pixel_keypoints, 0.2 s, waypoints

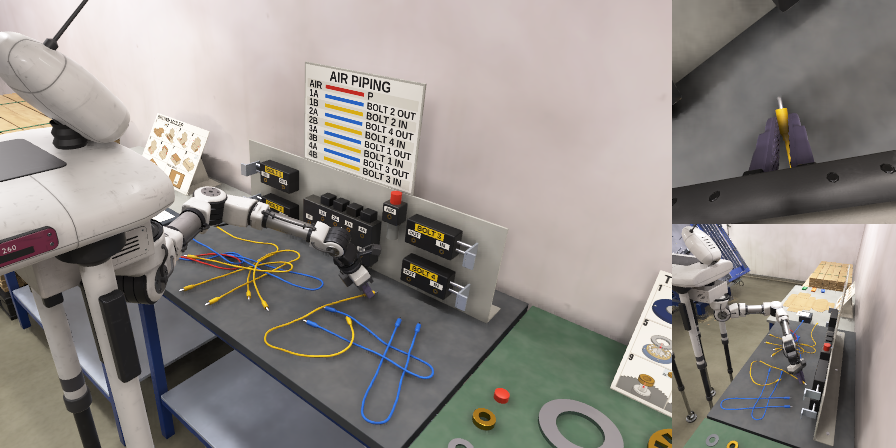R 95 202 1453, 42 69 59, 42 43 -80, 12. Base. Camera 1705, 4 -89 -46

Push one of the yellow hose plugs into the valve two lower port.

R511552488525589486529595492 B499500500
